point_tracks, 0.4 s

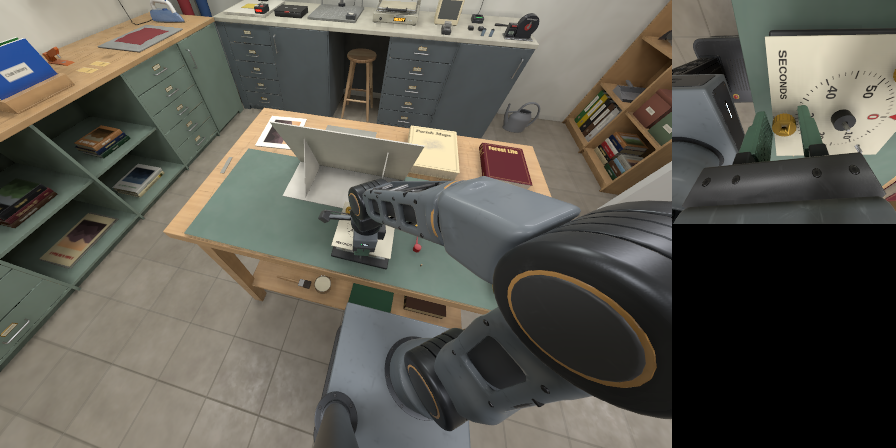R 70 55 604, 0 56 83, 9 -83 56, 34. Camera 630, 0 -56 -83
0: (365.7, 217.8, 0.504)
1: (360.6, 252.6, 0.589)
2: (361.1, 235.0, 0.619)

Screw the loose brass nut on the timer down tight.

0: (365.9, 218.0, 0.504)
1: (363.2, 250.6, 0.592)
2: (358.6, 237.0, 0.615)
